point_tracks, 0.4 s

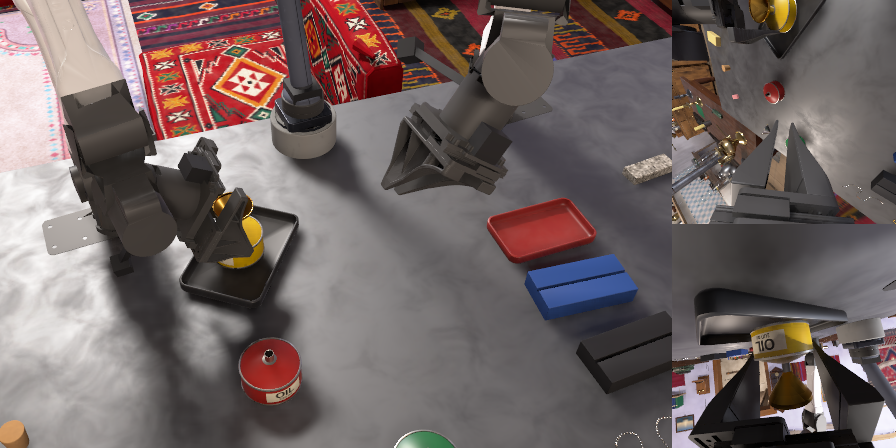R -130 12 928, 74 13 67, -45 -64 62, 69. L 64 -45 769, -51 78 37, 80 27 54, 16. Camera 1519, 0 -70 -72
0: (147.9, 220.0, 0.849)
1: (245.9, 255.7, 0.901)
2: (220.8, 210.3, 0.956)
10: (460.3, 84.4, 0.725)
11: (407.6, 185.4, 0.778)
12: (382.1, 175.2, 0.759)

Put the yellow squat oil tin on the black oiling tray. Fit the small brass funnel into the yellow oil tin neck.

0: (150.1, 225.0, 0.855)
1: (246.7, 256.4, 0.909)
2: (224.5, 216.4, 0.958)
10: (460.3, 84.3, 0.724)
11: (407.6, 185.4, 0.778)
12: (382.1, 175.2, 0.759)
